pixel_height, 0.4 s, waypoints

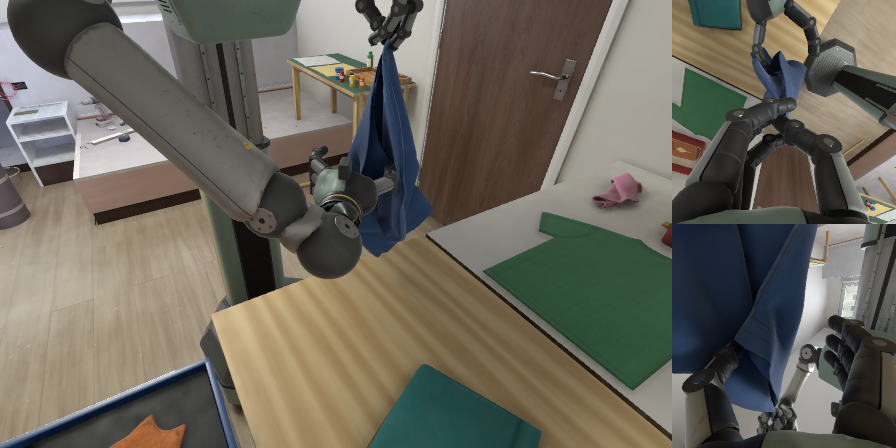R 33 286 554, 18 7 98, -98 1 18, 97, tips 0 -58 145, 23 57 147, 0 57 147, -23 57 147. L 71 91 594, 1 100 -1, -80 1 59, 0, tips 0 -3 140, 23 4 141, 0 -17 149, -23 4 142. Base. Camera 594, 0 59 81, 100 0 0

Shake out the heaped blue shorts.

R354166308500500500499t500500500i500500500m500500500r500500500 L383033504t500490494i500499500m500523491r500500500 B500500500
